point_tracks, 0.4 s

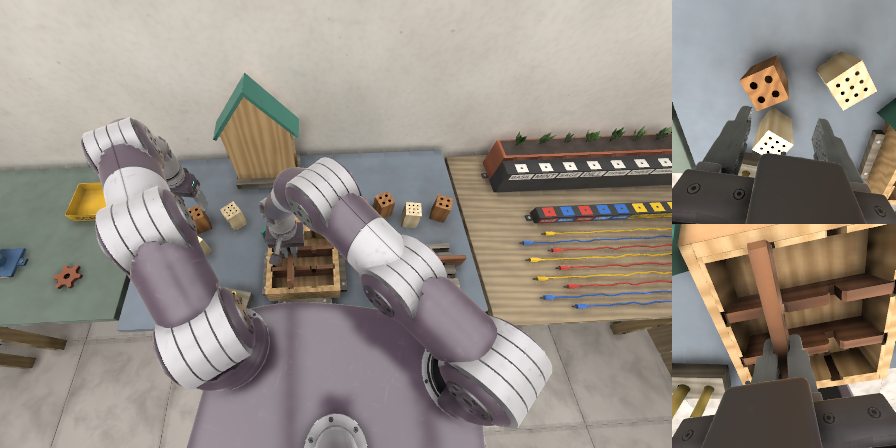R -131 80 890, 1 53 85, 100 -5 2, 13. L -431 -61 920, 0 49 87, 99 10 -6, 65. Base. Camera 1751, 0 -49 -87
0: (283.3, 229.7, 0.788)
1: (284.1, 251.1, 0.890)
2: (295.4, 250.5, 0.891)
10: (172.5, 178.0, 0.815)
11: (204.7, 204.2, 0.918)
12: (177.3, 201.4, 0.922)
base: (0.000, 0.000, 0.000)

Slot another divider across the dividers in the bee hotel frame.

0: (283.7, 232.5, 0.791)
1: (286.6, 252.0, 0.895)
2: (293.5, 251.7, 0.895)
10: (172.6, 178.0, 0.815)
11: (204.8, 204.2, 0.918)
12: (177.3, 201.4, 0.922)
